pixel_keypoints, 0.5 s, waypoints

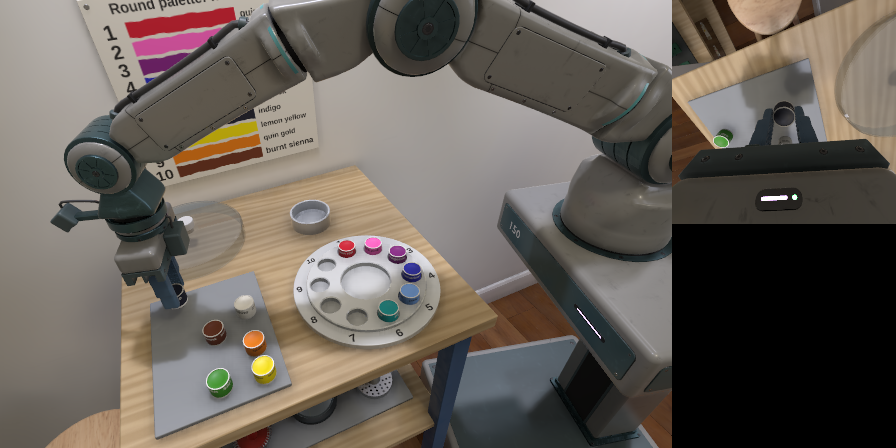R -239 98 577, 5 78 62, -14 -61 78, 29. Base. Camera 1317, -6 -78 -63

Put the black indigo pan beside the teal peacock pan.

R464498469475614475472579471 B500500500
